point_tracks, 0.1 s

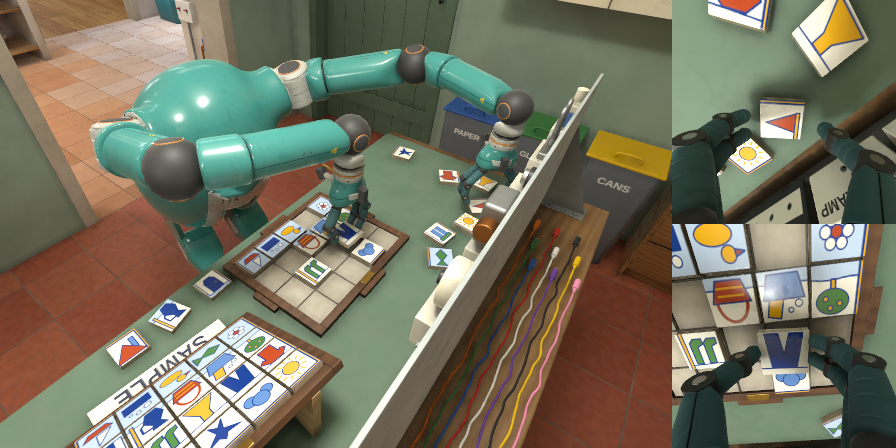R 20 12 862, -3 73 68, 64 -51 57, 51, tips 0 -34 145, 12 34 147, -12 34 147. L 366 -69 976, -2 74 67, 100 -3 7, 73, tips 0 46 146, 12 -45 147, -12 -44 147. Base. Camera 657, 2 -73 -68
0: (346.7, 184.9, 0.780)
1: (333.7, 237.2, 0.842)
2: (354.0, 220.4, 0.882)
3: (0.000, -0.034, 0.145)
4: (0.012, 0.034, 0.147)
5: (-0.012, 0.034, 0.147)
10: (497.3, 153.9, 0.895)
11: (501.0, 194.9, 0.979)
12: (464.3, 195.8, 0.973)
13: (0.000, 0.046, 0.146)
14: (0.012, -0.045, 0.147)
15: (-0.012, -0.044, 0.147)
base: (0.000, 0.000, 0.000)

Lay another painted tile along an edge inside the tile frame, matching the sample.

0: (348.7, 186.6, 0.788)
1: (338.8, 236.8, 0.853)
2: (353.7, 223.1, 0.886)
3: (0.000, -0.026, 0.144)
4: (0.012, 0.027, 0.146)
5: (-0.012, 0.027, 0.146)
10: (496.8, 154.4, 0.896)
11: (500.7, 195.3, 0.980)
12: (463.9, 196.2, 0.974)
15: (-0.012, -0.045, 0.147)
